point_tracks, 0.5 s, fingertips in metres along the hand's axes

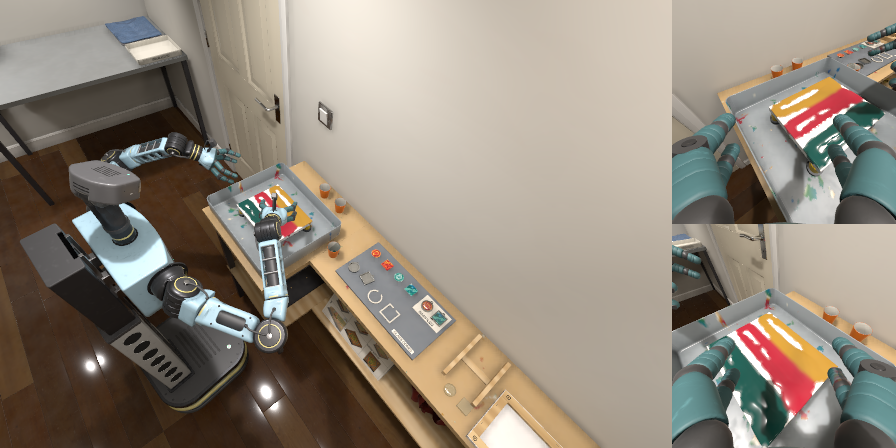R -209 -59 1257, 0 -37 93, 100 7 3, 100, tips 19 -58 131, 19 58 131, -19 58 131, -19 -58 131. L -403 -222 1360, 81 30 50, 7 80 -60, 100, tips 19 58 131, 19 -58 131, -19 -58 131, -19 58 131. Base. Camera 1174, 8 -60 -79
0: (272.5, 218.5, 1.145)
1: (261.6, 205.5, 1.255)
2: (294.3, 208.0, 1.259)
3 thumb: (0.019, -0.058, 0.131)
4 index: (0.019, 0.058, 0.131)
5 middle: (-0.019, 0.058, 0.131)
6 ring: (-0.019, -0.058, 0.131)
10: (202.7, 154.8, 1.300)
11: (231.4, 177.9, 1.324)
12: (234.7, 156.7, 1.396)
13 thumb: (0.019, 0.058, 0.131)
14 index: (0.019, -0.058, 0.131)
15 middle: (-0.019, -0.058, 0.131)
16 ring: (-0.019, 0.058, 0.131)
base: (0.000, 0.000, 0.000)

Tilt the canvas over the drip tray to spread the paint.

0: (272.5, 218.8, 1.145)
1: (261.6, 205.8, 1.254)
2: (294.3, 208.3, 1.258)
10: (202.6, 155.0, 1.299)
11: (231.4, 178.0, 1.323)
12: (234.7, 156.7, 1.395)
base: (0.031, 0.016, -0.121)
